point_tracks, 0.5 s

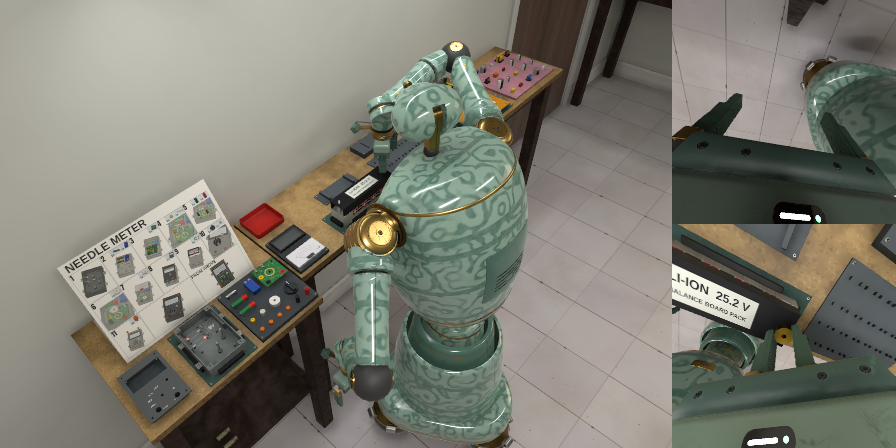R 149 -185 1679, 8 69 72, 11 -72 68, 22. L 53 494 1593, 7 70 71, 69 -55 47, 110. Base. Camera 1983, -7 -70 -71
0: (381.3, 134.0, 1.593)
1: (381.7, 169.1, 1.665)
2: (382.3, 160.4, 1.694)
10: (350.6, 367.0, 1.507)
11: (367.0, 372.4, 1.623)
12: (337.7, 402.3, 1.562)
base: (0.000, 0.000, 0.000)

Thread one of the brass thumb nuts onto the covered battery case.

0: (381.3, 135.0, 1.594)
1: (379.2, 166.7, 1.677)
2: (384.6, 164.5, 1.683)
